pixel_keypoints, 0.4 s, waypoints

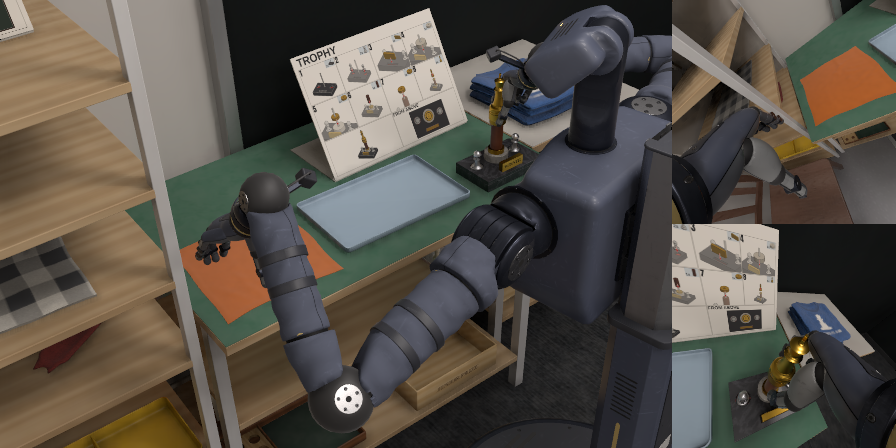R 368 -252 1982, -26 76 60, 8 -60 79, 55, tips 15 12 124, 24 81 125, 6 81 125, -10 40 66, -21 39 59. L -156 71 1462, 6 81 59, 71 38 -59, 96, tips 15 12 123, 21 -106 124, 4 -106 125, -13 -107 122, -28 -104 102. Base. Camera 1918, -6 -81 -59

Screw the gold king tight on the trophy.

R675255512673341502648322499t500499500i501500501m500500500r500500500l500500500 L397474500
